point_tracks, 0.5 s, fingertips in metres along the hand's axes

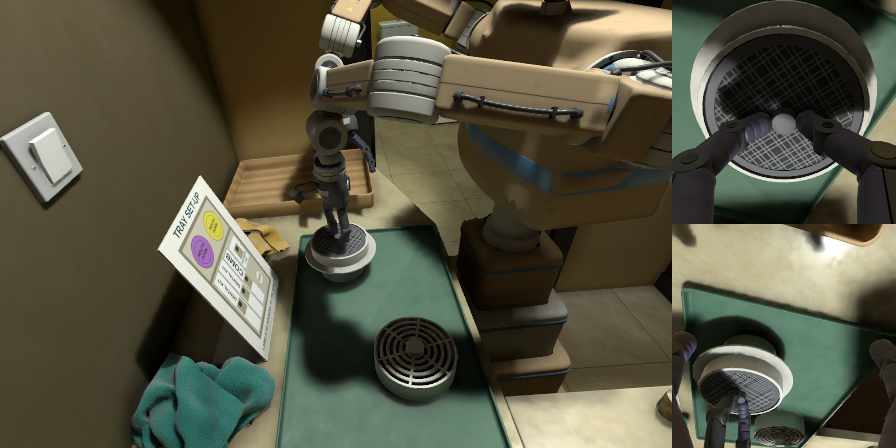R 21 -127 903, 15 92 37, 97 -21 12, 124, tips 0 -71 146, 0 70 147. L 4 22 796, 10 80 59, -43 -50 75, 16, tips 0 16 146, 0 -16 147. Base. Camera 597, -10 -79 -60
0: (336.4, 122.0, 0.859)
1: (315.1, 177.2, 0.894)
2: (371.7, 166.0, 0.912)
3 thumb: (0.000, -0.071, 0.146)
4 index: (0.000, 0.070, 0.147)
10: (331.4, 185.7, 0.724)
11: (333.5, 228.9, 0.809)
12: (340.7, 237.6, 0.782)
13 thumb: (0.000, 0.016, 0.146)
14 index: (0.000, -0.016, 0.147)
base: (0.000, 0.000, 0.000)

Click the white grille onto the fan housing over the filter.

0: (336.4, 121.9, 0.859)
1: (315.1, 177.1, 0.894)
2: (371.7, 165.9, 0.912)
3 thumb: (0.000, -0.071, 0.147)
10: (336.8, 179.0, 0.685)
11: (336.1, 222.8, 0.777)
12: (348.4, 236.7, 0.736)
13 thumb: (0.000, 0.027, 0.146)
14 index: (0.000, -0.026, 0.147)
